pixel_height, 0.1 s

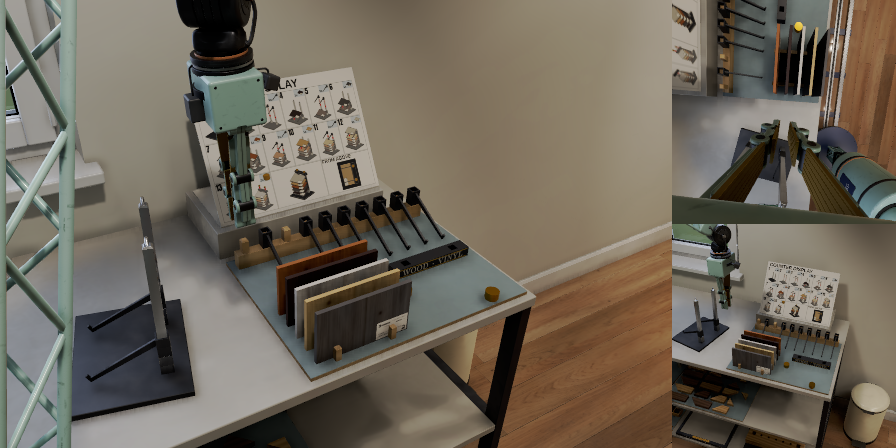R -145 520 882, 5 100 0, 45 -2 -89, 18. Base. Camera 809, 1 53 85, 100 -2 0

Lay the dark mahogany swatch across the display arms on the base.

R270214264498498504500 B500500500
